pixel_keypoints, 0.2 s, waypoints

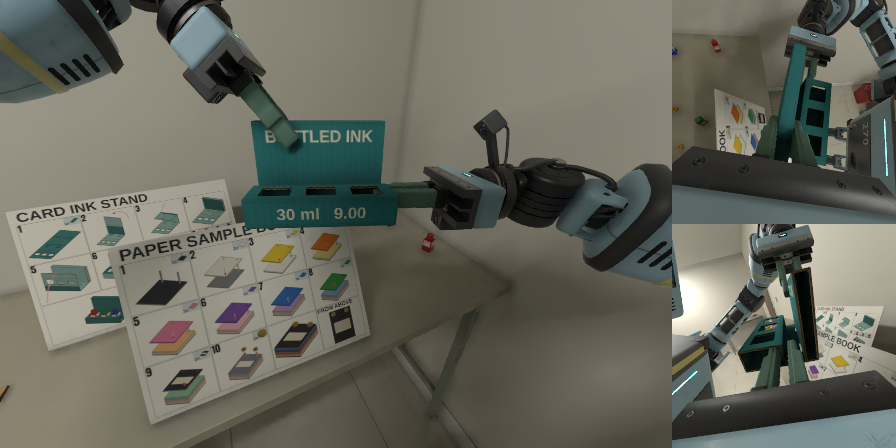R 57 -36 315, -100 2 -6, -7 -43 90, 12. L -60 -111 309, 62 70 37, 7 42 -91, 18. Base. Head -3 30. Camera 503, 0 -86 -51

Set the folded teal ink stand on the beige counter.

R673453500588462500579450500 L374225499449366506453363493 B499500500
